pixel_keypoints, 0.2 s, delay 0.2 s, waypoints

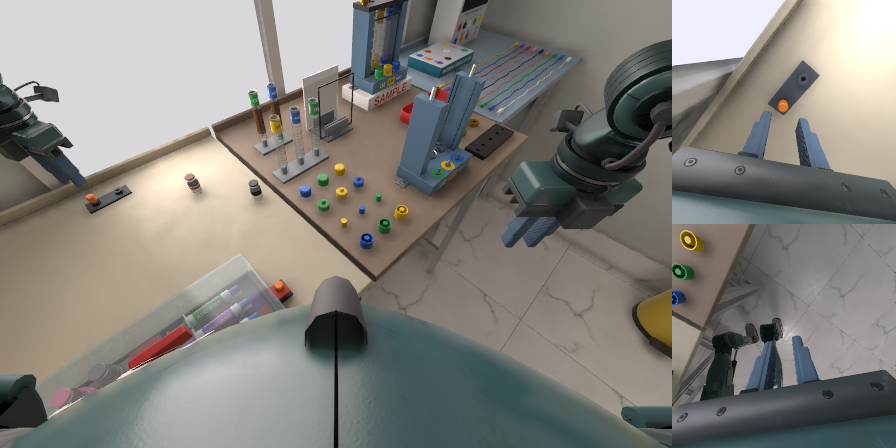R 264 19 387, 0 61 79, 100 -1 1, 22. L -542 -94 554, 1 63 78, 95 23 -19, 32. Base. Head 0 52. Camera 1313, 0 -62 -79

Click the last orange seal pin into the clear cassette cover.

R743423500 L190362526251442523232435522 B500500500 E500499
